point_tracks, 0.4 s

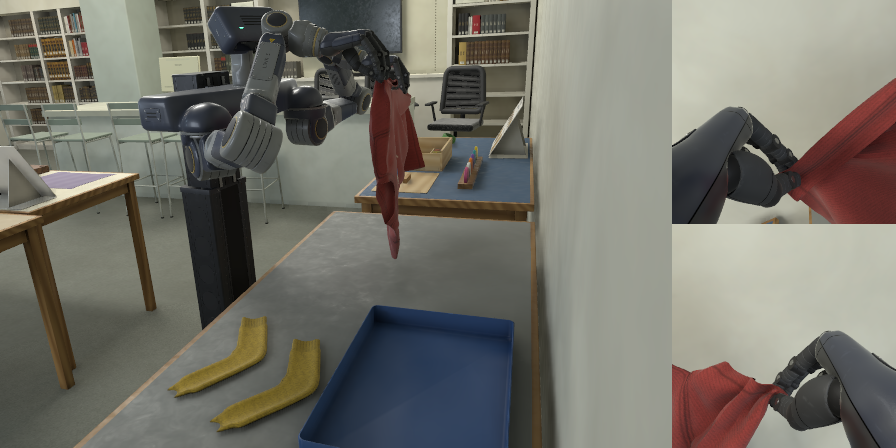R 97 -315 1109, 64 76 14, 75 -57 -35, 0, tips 15 39 124, 21 50 125, 7 50 126, -12 47 122, -28 49 109. L 184 -377 1479, 55 82 15, -80 47 38, 2, tips 16 -35 125, 22 -52 126, 8 -52 127, -13 -47 121, -27 -49 109. Base. Camera 599, -5 -94 -32
0: (344.8, 27.5, 1.092)
1: (377.4, 76.6, 1.112)
2: (384.8, 70.3, 1.105)
3: (0.015, 0.039, 0.124)
4: (0.021, 0.050, 0.125)
5: (0.007, 0.050, 0.126)
6: (-0.012, 0.047, 0.122)
7: (-0.028, 0.049, 0.109)
10: (377.4, 52.0, 1.461)
11: (397.2, 91.3, 1.483)
12: (403.7, 86.9, 1.475)
13: (0.016, -0.035, 0.125)
14: (0.022, -0.052, 0.126)
15: (0.008, -0.052, 0.127)
16: (-0.013, -0.047, 0.121)
17: (-0.027, -0.049, 0.109)
base: (0.000, 0.000, 0.000)

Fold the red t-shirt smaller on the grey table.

0: (343.4, 26.0, 1.092)
1: (376.3, 74.9, 1.112)
2: (383.6, 68.5, 1.105)
3: (0.019, 0.070, 0.108)
4: (0.019, 0.032, 0.116)
5: (0.005, 0.040, 0.121)
10: (376.3, 50.5, 1.461)
11: (396.8, 89.3, 1.482)
12: (402.8, 85.2, 1.475)
13: (0.019, -0.071, 0.108)
14: (0.019, -0.031, 0.116)
15: (0.005, -0.039, 0.120)
